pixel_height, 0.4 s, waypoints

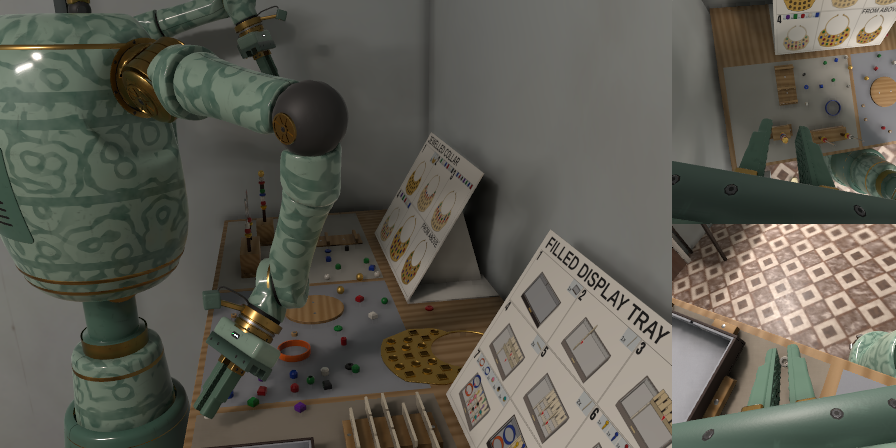R -208 547 813, -54 71 -45, -63 0 77, 10. L -160 183 1643, 38 92 -10, -24 0 -97, 26. Base. Camera 591, -1 32 95, 100 4 0

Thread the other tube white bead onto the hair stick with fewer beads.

R214354078500509501498 L273080408 B500500500
